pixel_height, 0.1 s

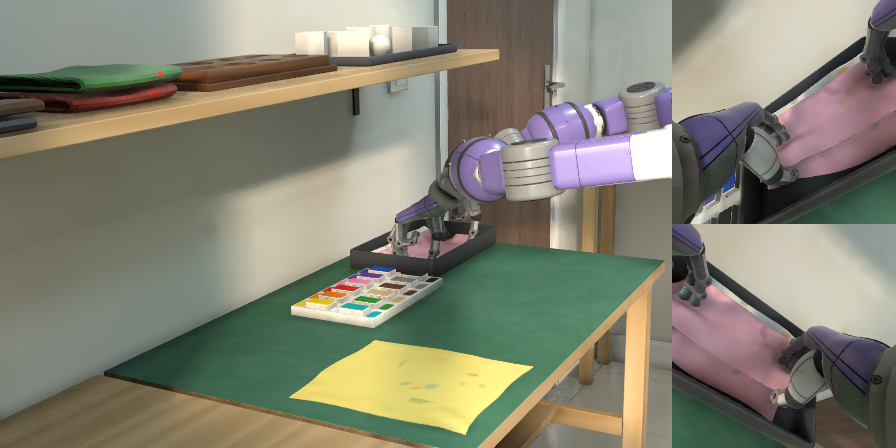R 244 522 2063, -4 100 2, -85 -5 52, 43, tips 15 18 125, 24 77 126, 6 76 125, -10 40 65. L 144 522 1906, -4 100 3, 85 5 -52, 44, tips 15 -18 125, 24 -78 126, 6 -76 126, -10 -40 65. Base. Camera 544, -1 23 97, 100 3 0

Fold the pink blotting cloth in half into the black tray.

R457236021500500500525t500487499i500512499m500514500r500500501 L416257020500500500525t500514499i500490499m500485499r500500500
